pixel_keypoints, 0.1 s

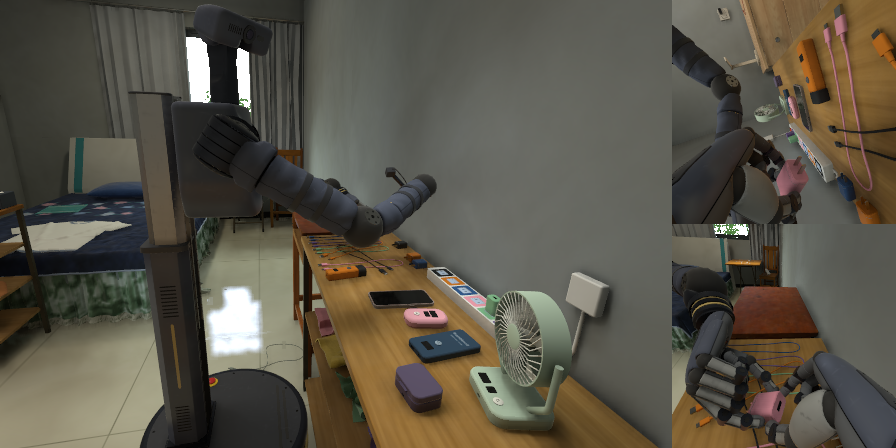R 146 -1 1125, -57 75 33, 16 -29 94, 20, tips 15 20 124, 15 67 126, 7 44 74, -10 40 66, -22 39 60. L 121 2 1128, 87 49 -7, 22 -26 94, 16, tips 16 -26 124, 16 -69 125, 7 -45 63, -10 -43 56, -22 -41 51. Base. Camera 442, 3 -96 -28

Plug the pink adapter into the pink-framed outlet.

R565457500542500507542497492t505545480i509457475m500500497r500500497l501500497 L504474500535498495535501507t500479493i503523493m500500500r500500500l500500500 B500500500
